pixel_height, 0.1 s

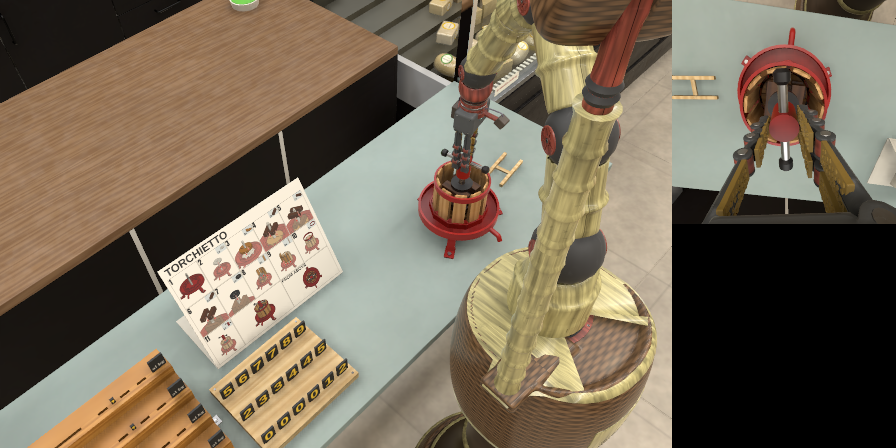R 271 1163 1192, 0 100 1, -58 1 -81, 34. Base. Camera 1415, -4 76 65, 100 5 0

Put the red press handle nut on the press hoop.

R464160245500500500490 B500500500
